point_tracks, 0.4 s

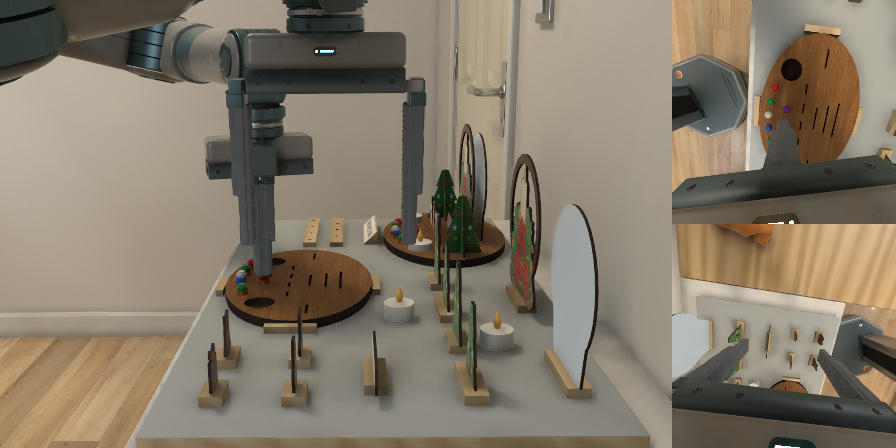R -7 4 665, 1 97 24, -100 0 3, 128. L -94 52 983, 1 97 24, 97 -7 23, 0. Camera 343, -2 -97 -24
0: (325.4, 88.3, 0.636)
1: (412.4, 227.5, 0.663)
2: (242.6, 228.1, 0.667)
10: (258.4, 171.3, 0.954)
11: (269.7, 262.6, 0.985)
12: (254.3, 263.9, 0.980)

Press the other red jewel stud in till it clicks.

0: (323.9, 87.9, 0.636)
1: (410.9, 227.1, 0.663)
2: (241.2, 227.7, 0.667)
10: (257.7, 188.3, 0.959)
11: (269.0, 278.5, 0.991)
12: (253.7, 279.9, 0.986)
